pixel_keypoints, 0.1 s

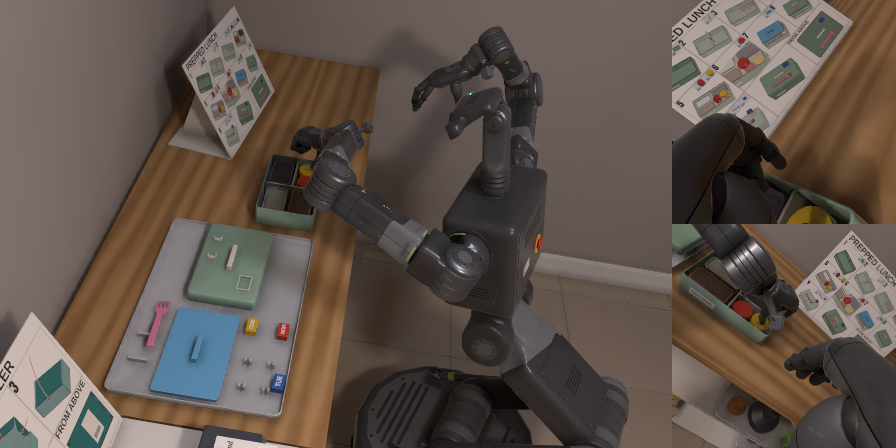R 265 -296 2089, -12 77 63, -99 -16 1, 96, tips 15 -12 123, 21 106 124, 4 106 125, -13 107 122, -28 104 102. L -85 -186 2221, -32 59 74, 60 73 -32, 35, tips 17 -12 125, 15 -81 125, 6 -43 74, -10 -41 66, -21 -39 59. Base. Camera 1321, 12 -77 -62

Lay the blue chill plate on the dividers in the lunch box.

R610267500t500500500 L481347493475406491462383493t500501500i500500500m500500500r500500500l499500499 B500500500
